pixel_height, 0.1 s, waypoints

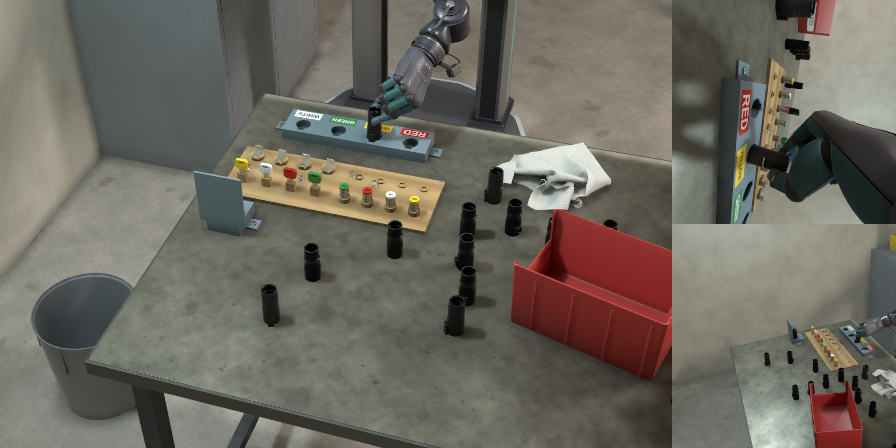R 43 1130 1595, -82 56 -12, 10 -6 -99, 5, tips 16 28 122, 16 63 122, 7 33 70, -8 29 64, -17 31 56. Base. Camera 1192, -2 66 75, 100 3 0

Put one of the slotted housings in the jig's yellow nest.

R375115058502500500495t501518494i502481495m500500500r500501499l500500501 B499500500
